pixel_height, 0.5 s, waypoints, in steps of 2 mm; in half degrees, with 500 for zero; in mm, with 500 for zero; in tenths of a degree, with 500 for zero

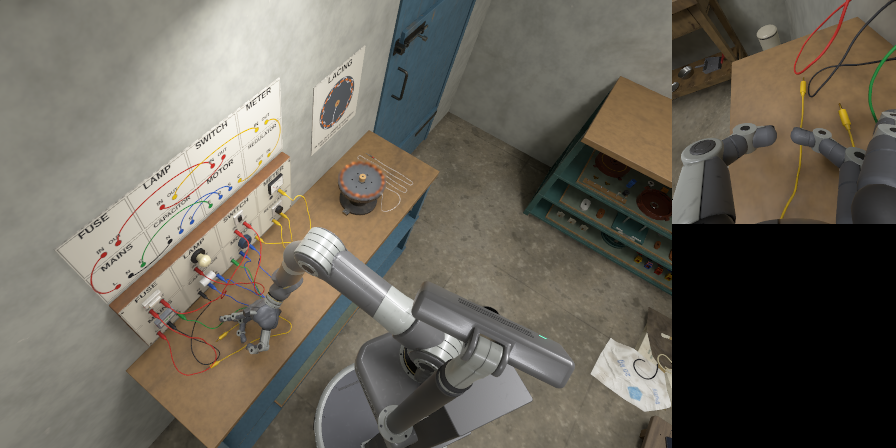R -195 1495 443, -49 63 -61, -61 26 75, 16, tips 0 -21 157, 30 123 159, 0 19 160, -30 124 157. Base. Camera 2381, 6 85 53, 100 -7 0

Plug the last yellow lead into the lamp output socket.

R249349438500500501501t500500500i500503498m500500500r500500500 B500500500
